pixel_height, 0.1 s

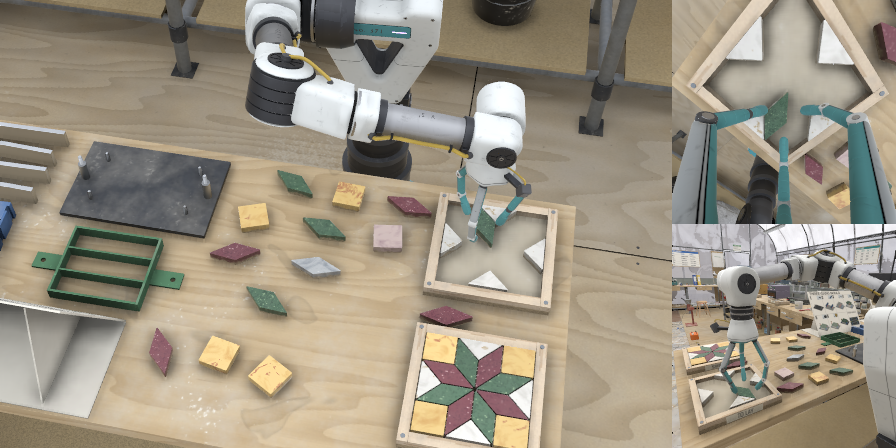R 261 1400 1085, 0 100 0, -99 0 -10, 58, tips 0 -35 200, 30 18 199, -31 18 200. Base. Camera 1446, 0 79 61, 100 1 0

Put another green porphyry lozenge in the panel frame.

R455219066500487500500t500500500i500500500m500500499 B500500500
